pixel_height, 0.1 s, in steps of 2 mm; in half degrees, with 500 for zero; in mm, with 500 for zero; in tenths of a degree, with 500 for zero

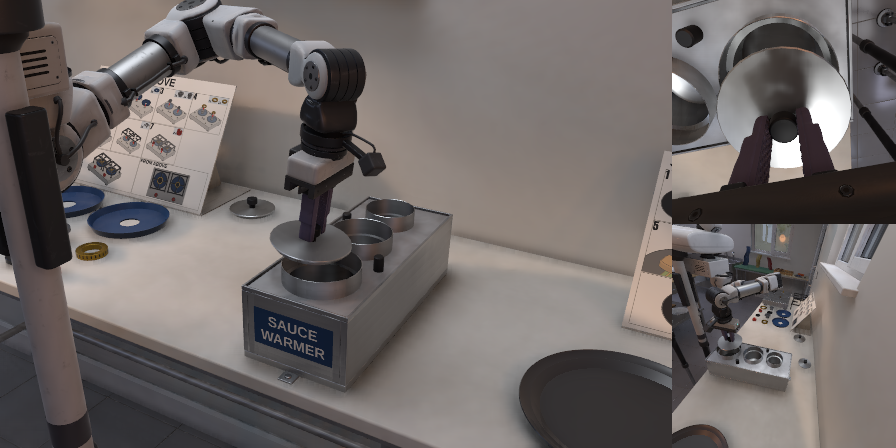R -24 388 857, -12 99 7, -48 1 -88, 23. Base. Camera 1445, 1 41 91, 100 -2 0

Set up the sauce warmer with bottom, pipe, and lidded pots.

R314230527500500500478 B500500500
